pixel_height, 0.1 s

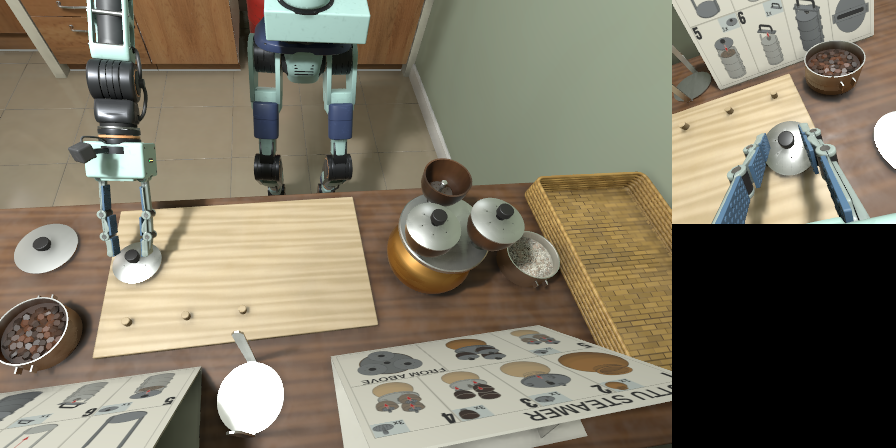R -324 614 317, 3 70 -72, -100 0 -4, 45. Camera 684, 8 85 53, 100 -9 0

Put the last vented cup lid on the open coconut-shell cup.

R130248058500500500500
